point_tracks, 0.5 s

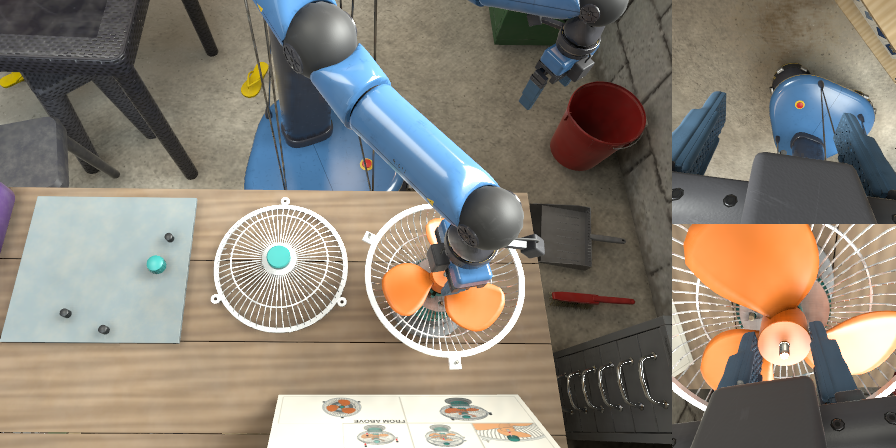R 176 79 786, -2 38 92, -17 -91 37, 43. L 426 -273 1005, -1 38 92, -82 52 -23, 94. Base. Camera 918, 2 -38 -92
0: (465.6, 247.0, 0.675)
1: (451.2, 291.5, 0.774)
2: (441.0, 254.1, 0.798)
10: (571.8, 46.3, 0.894)
11: (524.1, 101.4, 0.992)
12: (564.9, 75.8, 1.018)
base: (0.000, 0.000, 0.000)

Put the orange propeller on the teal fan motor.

0: (464.7, 247.5, 0.677)
1: (451.4, 295.4, 0.774)
2: (439.4, 251.3, 0.801)
10: (571.8, 46.4, 0.894)
11: (524.1, 101.5, 0.992)
12: (564.9, 75.9, 1.018)
